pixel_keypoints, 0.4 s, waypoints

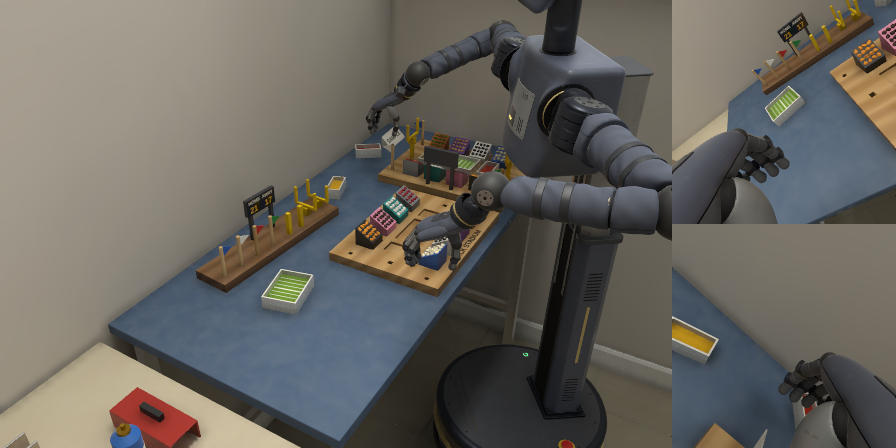R 153 -299 2019, 3 85 52, -90 -20 38, 58, tips 15 11 124, 21 83 125, 4 83 125, -13 84 122, -27 86 109. L 206 75 1314, 3 85 53, 89 21 -40, 62, tips 15 -9 124, 21 -85 125, 5 -85 125, -12 -85 122, -28 -88 109. Base. Camera 976, -3 -85 -53

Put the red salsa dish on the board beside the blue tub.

R537298537545355528530343543t500500500i500500500m500499500r500500500 L600479500t500500500i500500500m500500500r500500500l500500500 B500500500
